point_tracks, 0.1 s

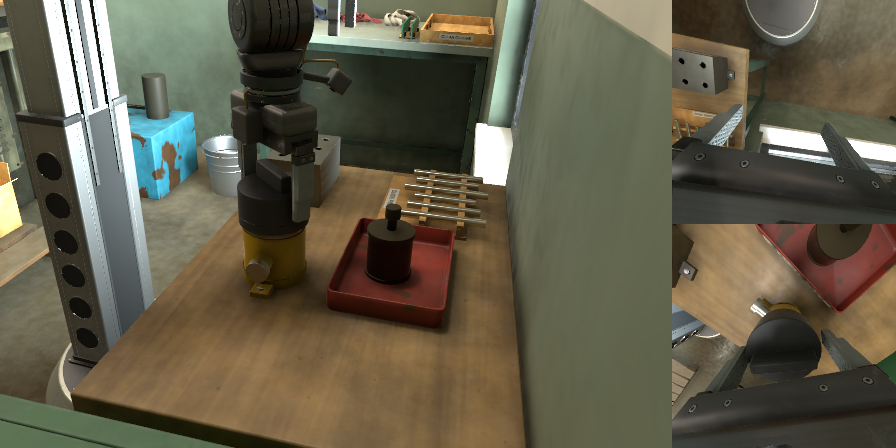R -76 -36 683, -4 88 47, 65 38 -66, 100. L 12 -389 1083, -4 88 47, 27 -44 85, 110. Camera 403, 4 -88 -47
0: (271.2, 97.1, 0.626)
1: (246.6, 177.8, 0.722)
2: (302.6, 211.0, 0.643)
10: (344.0, -44.0, 1.026)
11: (349.6, 19.8, 1.138)
12: (332.0, 28.7, 1.027)

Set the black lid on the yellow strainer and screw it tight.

0: (271.5, 97.4, 0.626)
1: (234.1, 182.9, 0.707)
2: (315.0, 205.3, 0.658)
10: (344.0, -44.1, 1.026)
11: (349.7, 19.8, 1.138)
12: (332.0, 28.6, 1.027)
